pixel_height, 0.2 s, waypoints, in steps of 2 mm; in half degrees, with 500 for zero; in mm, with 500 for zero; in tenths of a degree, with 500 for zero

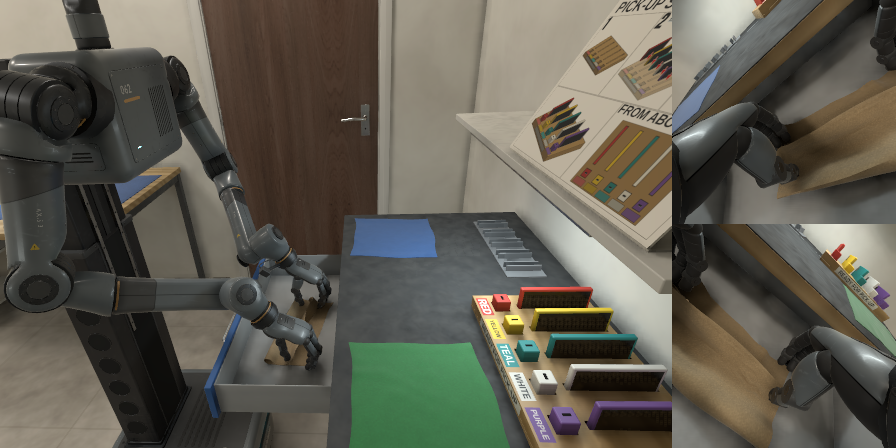R -122 674 652, -1 100 0, 100 1 -5, 37, tips 16 20 124, 26 74 125, 6 74 124, -15 74 121. L -104 674 853, -1 100 1, -100 -1 5, 37, tips 17 -20 124, 26 -73 124, 6 -73 124, -15 -74 121. Base. Camera 1379, -2 45 89, 100 5 0

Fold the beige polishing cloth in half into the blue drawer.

R297353354500500500499t500500499i500500500m500501500r500501500 L310299354500500500499t501500499i500500501m500500500r500500500
